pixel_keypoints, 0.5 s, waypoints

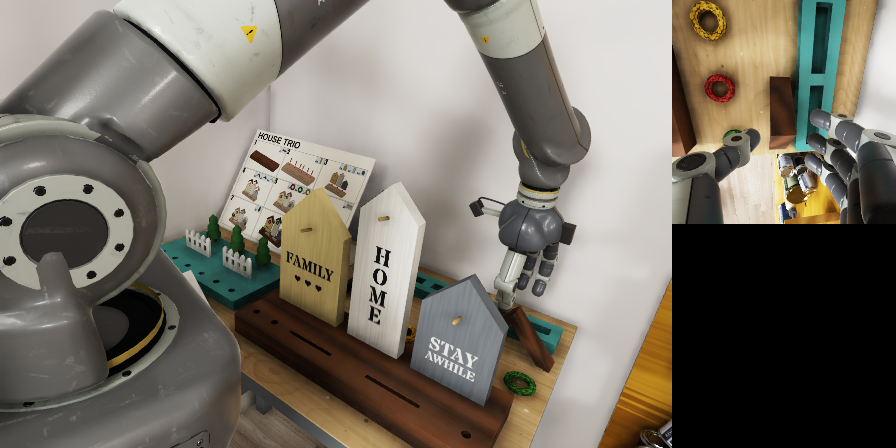R 322 118 756, 1 88 47, 65 -37 67, 57, tips 0 -41 176, 30 39 178, 0 40 178, -30 39 178. Base. Camera 492, 8 -92 -38

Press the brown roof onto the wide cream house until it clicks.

R698515496675618494692585500t500499500i500500500m500500500r500500500 B500500500
